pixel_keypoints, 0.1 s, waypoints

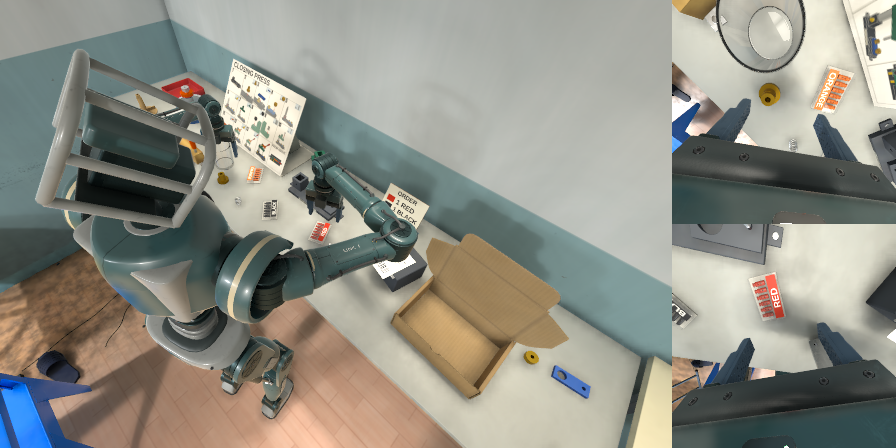R -38 -32 1027, -4 63 77, 94 27 -18, 86. L -455 -285 1240, -4 63 77, 100 1 5, 86. Base. Camera 931, 4 -63 -78

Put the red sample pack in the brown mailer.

R483456569469485563496497564 L403366532422402530396402529 B500500500
